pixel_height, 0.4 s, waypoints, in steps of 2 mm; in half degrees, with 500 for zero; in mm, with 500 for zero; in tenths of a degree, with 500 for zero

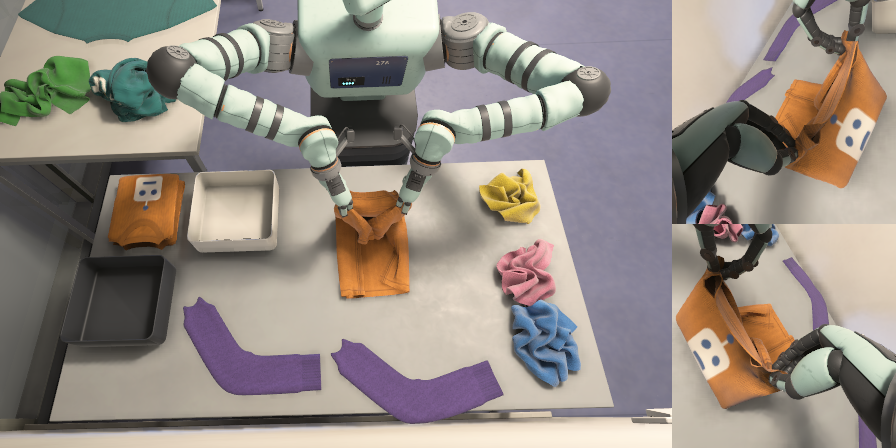R -12 866 463, -1 98 21, 40 20 -89, 1, tips 14 36 103, 17 49 104, 3 50 105. L 136 867 469, -1 98 21, 35 -20 92, 0, tips 13 -37 102, 18 -49 104, 3 -50 104. Base. Camera 1797, -3 91 42, 100 3 0

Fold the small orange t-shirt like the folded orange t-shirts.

R341199466499500500499t501510496i499492497m500495498 L403196466500500500501t500492497i500508497m500502499
